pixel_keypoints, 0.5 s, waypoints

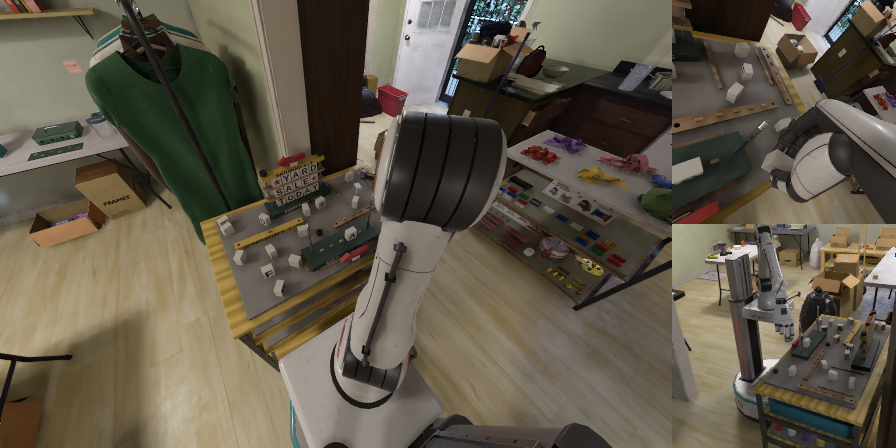R 202 -41 877, -4 75 66, 36 -60 71, 22, tips 21 45 176, 33 88 178, 8 88 178, -14 61 79, -31 59 72. Base. Head -31 49. Camera 804, 0 -66 -75

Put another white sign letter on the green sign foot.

R550450480539488498544485478t502525492i498485495m499487495r500500500l501499501
